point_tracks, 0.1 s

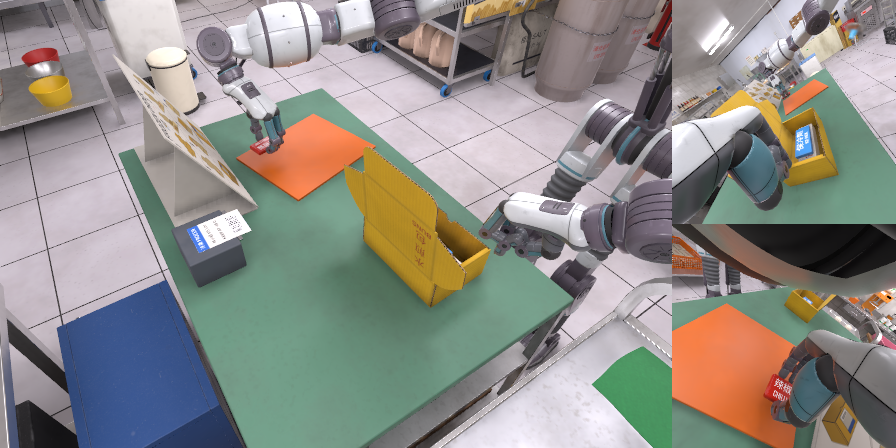R -183 -223 1137, 3 68 73, 72 50 -49, 40, tips 22 26 153, 30 86 154, 5 86 154. L 286 45 742, -20 59 78, 75 61 -26, 0, tips 30 -54 100, 26 -59 153, 9 -54 93. Base. Camera 731, -1 -69 -72
0: (258.6, 98.5, 1.049)
1: (258.7, 134.5, 1.151)
2: (273.0, 143.5, 1.122)
3: (0.022, 0.026, 0.153)
4: (0.030, 0.086, 0.154)
5: (0.005, 0.086, 0.154)
10: (541.0, 206.5, 0.647)
11: (505.7, 252.8, 0.739)
12: (495.8, 245.6, 0.744)
13: (0.030, -0.054, 0.100)
14: (0.026, -0.059, 0.153)
15: (0.009, -0.054, 0.093)
base: (0.000, 0.000, 0.000)

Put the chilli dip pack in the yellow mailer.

0: (267.4, 88.1, 1.012)
1: (268.6, 127.6, 1.111)
2: (279.8, 134.4, 1.088)
3: (0.023, 0.044, 0.150)
4: (0.030, 0.076, 0.152)
5: (0.006, 0.079, 0.152)
10: (541.2, 206.6, 0.648)
11: (506.0, 253.0, 0.740)
12: (496.2, 245.7, 0.745)
13: (0.030, -0.055, 0.100)
14: (0.026, -0.060, 0.153)
15: (0.009, -0.055, 0.093)
